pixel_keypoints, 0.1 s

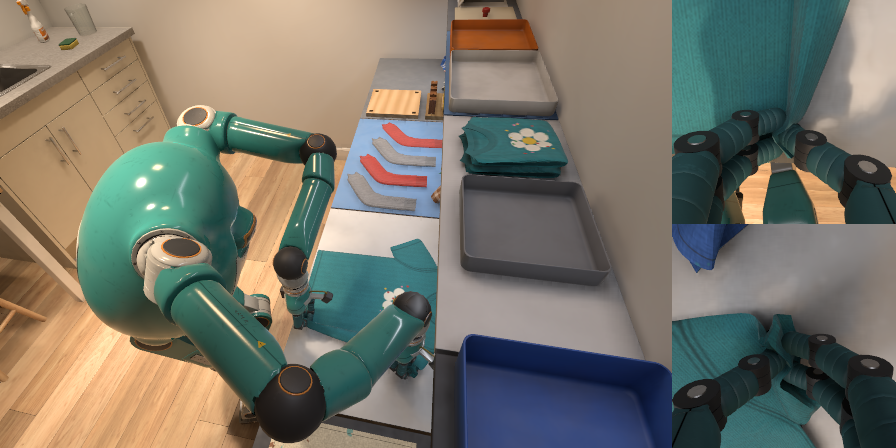R 163 327 868, 9 70 71, -70 55 -46, 0, tips 0 -7 146, 12 7 147, -12 5 146. L -81 249 971, 7 70 71, -21 71 -68, 0, tips 0 5 146, 12 -7 146, -12 -7 147. Base. Camera 877, -7 -70 -71

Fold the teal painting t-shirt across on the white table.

R568663496571696496565708493t500530480i500475486m500478487 L460599499t500470480i500524487m500524487
